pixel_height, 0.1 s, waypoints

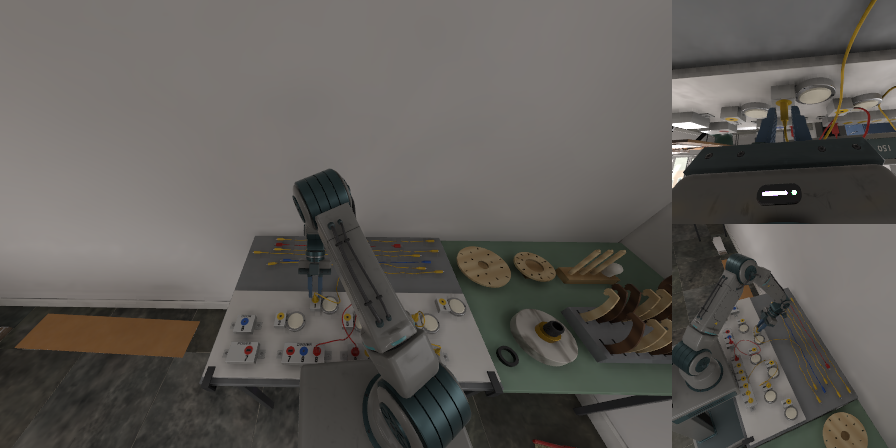R -73 718 396, -1 75 -66, 100 0 -1, 21. Base. Camera 784, 0 69 72, 100 0 0

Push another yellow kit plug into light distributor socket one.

R314289075500500499500 B500500500
